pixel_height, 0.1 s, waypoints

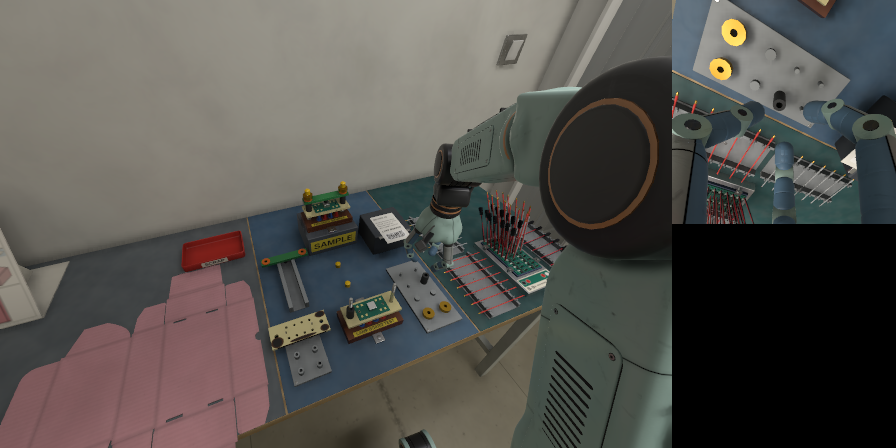R 220 494 431, 0 100 1, -36 -1 93, 39, tips 0 -27 147, 24 14 147, -24 14 147. Base. Camera 611, 0 66 75, 100 0 0

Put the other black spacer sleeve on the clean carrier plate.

R428265078502501498501t500500500i500500500m500500500 B500500500
